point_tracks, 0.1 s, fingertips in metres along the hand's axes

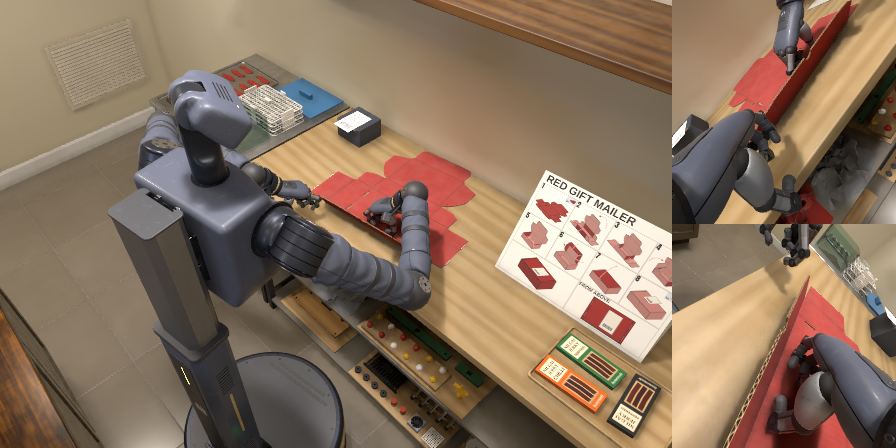R 137 18 1653, 5 71 70, -74 -45 50, 23, tips 16 20 106, 17 73 106, 6 44 75, -10 40 66, -21 39 59. L -98 -32 1671, 18 67 72, -94 34 -8, 29, tips 16 -16 107, 16 -77 108, 6 -43 75, -10 -40 67, -21 -39 60. Base. Camera 1975, -5 -71 -70
0: (380.1, 199.8, 1.568)
1: (385.4, 232.1, 1.642)
2: (374.3, 225.7, 1.664)
3 thumb: (0.016, 0.020, 0.106)
4 index: (0.017, 0.073, 0.106)
5 middle: (0.006, 0.044, 0.075)
6 ring: (-0.010, 0.040, 0.066)
7 little: (-0.021, 0.039, 0.059)
10: (294.2, 184.4, 1.585)
11: (295.8, 215.3, 1.669)
12: (310.7, 210.0, 1.673)
13 thumb: (0.016, -0.016, 0.107)
14 index: (0.016, -0.077, 0.108)
15 middle: (0.006, -0.043, 0.075)
16 ring: (-0.010, -0.040, 0.067)
17 little: (-0.021, -0.039, 0.060)
base: (0.000, 0.000, 0.000)

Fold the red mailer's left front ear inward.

0: (380.4, 200.0, 1.570)
1: (386.6, 232.7, 1.641)
2: (373.8, 225.3, 1.667)
3 thumb: (0.016, 0.015, 0.107)
4 index: (0.016, 0.077, 0.108)
10: (294.6, 184.4, 1.585)
11: (296.0, 215.3, 1.669)
12: (311.2, 210.0, 1.673)
13 thumb: (0.015, -0.016, 0.106)
14 index: (0.016, -0.078, 0.108)
